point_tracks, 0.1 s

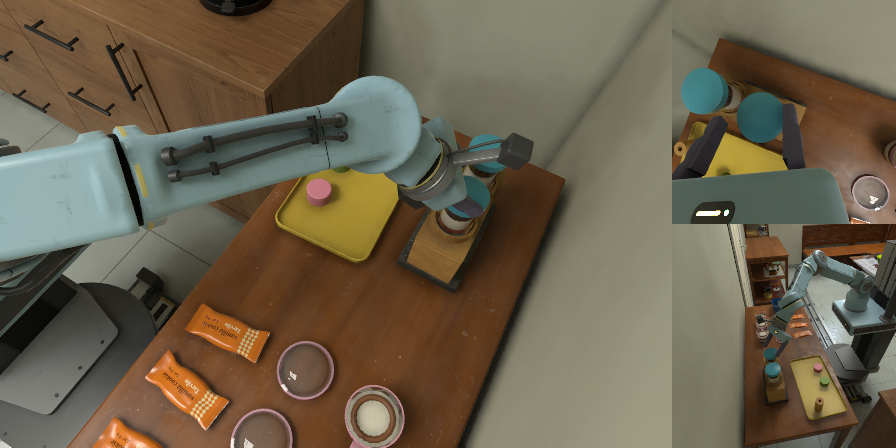R 164 -23 548, 68 36 64, 3 86 -52, 66. Camera 661, 3 -50 -87
0: (413.9, 159.2, 0.472)
1: (464.5, 175.4, 0.571)
2: (477.3, 234.9, 0.526)

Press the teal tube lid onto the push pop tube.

0: (397.6, 144.9, 0.446)
1: (453.6, 164.3, 0.545)
2: (466.0, 226.1, 0.501)
